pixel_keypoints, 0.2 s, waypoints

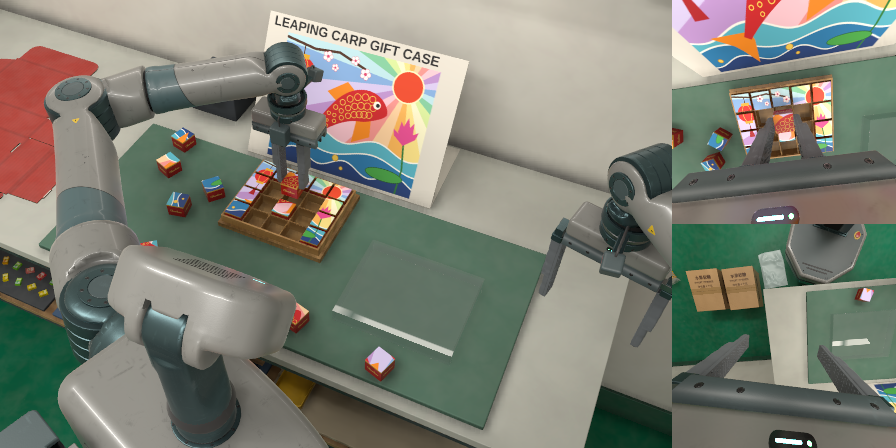R 358 120 1046, 1 66 75, -78 -46 41, 128. L -84 -90 1448, 1 66 75, 91 32 -28, 35. Base. Camera 1921, -1 -66 -75

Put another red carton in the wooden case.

R776546500 L453364504468439504445427503 B500500500
